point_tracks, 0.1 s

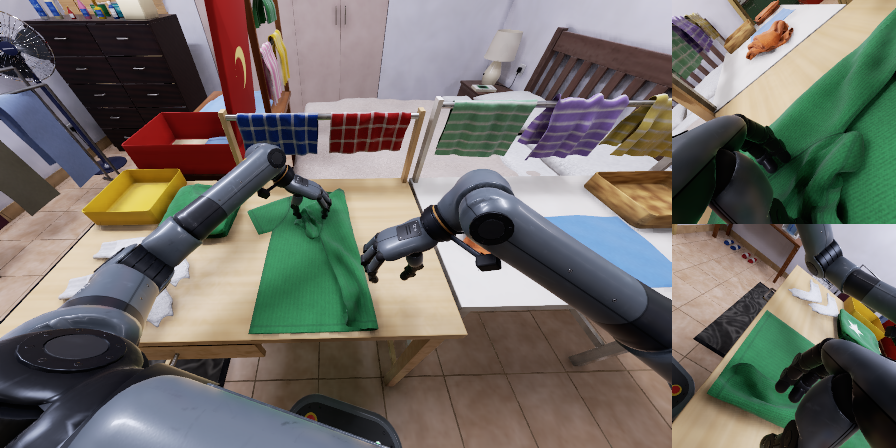R 110 103 472, 1 69 72, -100 -3 4, 44, tips 16 17 124, 26 77 125, 6 78 125, -15 77 121. L -77 -31 717, 3 67 74, -100 8 -4, 61, tips 17 -8 124, 27 -85 125, 6 -85 124, -16 -86 121. Base. Head 15 47. Camera 1304, 0 -68 -73
0: (400.2, 234.9, 0.385)
1: (404.5, 274.0, 0.470)
2: (373.0, 272.6, 0.473)
3: (0.016, 0.017, 0.124)
4: (0.026, 0.077, 0.125)
5: (0.006, 0.078, 0.125)
6: (-0.015, 0.077, 0.121)
10: (305.8, 182.1, 0.629)
11: (297.5, 214.1, 0.716)
12: (323.3, 212.0, 0.719)
13: (0.017, -0.008, 0.124)
14: (0.027, -0.085, 0.125)
15: (0.006, -0.085, 0.124)
16: (-0.016, -0.086, 0.121)
base: (0.000, 0.000, 0.000)
head: (0.262, 0.821)

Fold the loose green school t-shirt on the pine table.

0: (400.3, 234.8, 0.386)
1: (404.5, 273.9, 0.471)
2: (373.1, 272.5, 0.473)
5: (0.006, 0.077, 0.125)
10: (306.8, 182.4, 0.630)
11: (297.3, 214.5, 0.717)
12: (325.5, 212.2, 0.720)
13: (0.017, -0.004, 0.124)
14: (0.027, -0.088, 0.125)
15: (0.006, -0.088, 0.124)
16: (-0.016, -0.088, 0.121)
